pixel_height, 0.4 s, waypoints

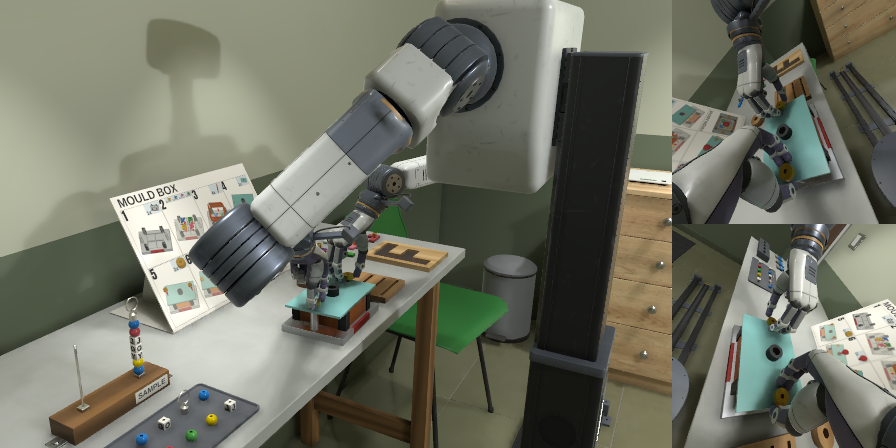R 30 495 1218, 0 100 1, -85 1 -53, 28, tips 15 25 124, 24 68 126, 7 69 125, -10 41 61, -22 40 55. L -37 493 1077, 1 100 -1, -20 -1 -98, 27, tips 15 -26 124, 23 -68 125, 6 -68 125, -10 -41 60, -22 -40 54. Base. Camera 574, 0 30 95, 100 -1 0

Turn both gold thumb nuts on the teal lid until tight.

R347272080499404500501t500500500i500500500m500499500r500500503l500500502 L314299080500404501501t500501500i500500500m500501500r500501504l500501504 B500500500
